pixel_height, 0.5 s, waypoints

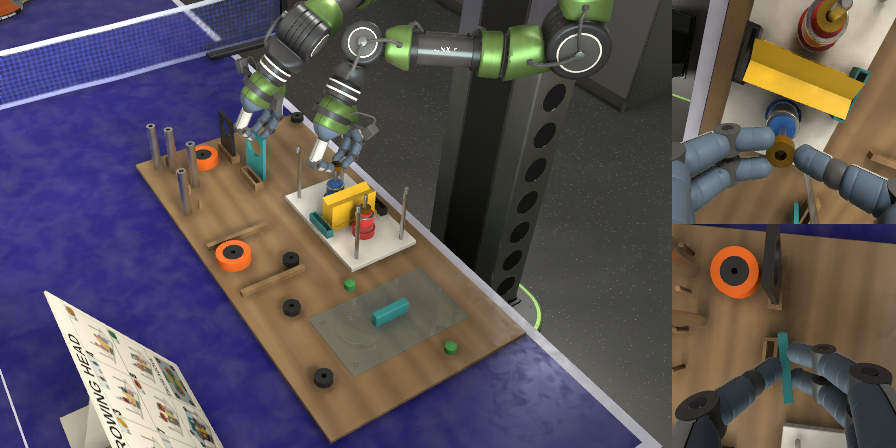R -140 791 1159, -20 96 21, 72 0 69, 3, tips 0 -9 145, 12 11 146, -12 11 146. L 16 797 1057, 1 100 1, -66 2 -75, 13, tips 0 15 128, 12 -15 130, -12 -15 130. Base. Camera 901, 1 66 75, 100 -2 0

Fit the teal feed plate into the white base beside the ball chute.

R254132110500500500498t500516492i500488495m500488495 L334177082499500501497t500498499i500502499m500502499 B500500500
